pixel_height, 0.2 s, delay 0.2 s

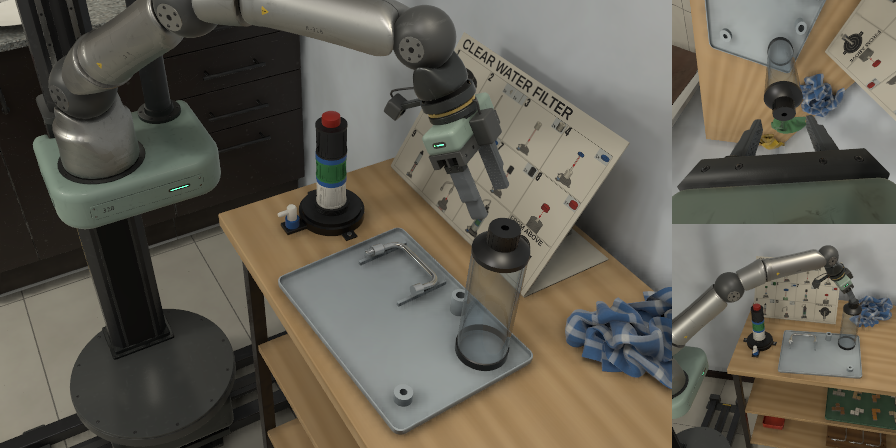R 199 606 764, 42 87 -26, 53 0 85, 63. Base. Camera 906, 0 65 76, 100 0 0

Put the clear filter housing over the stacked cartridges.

R489195298500500500500 B500500500
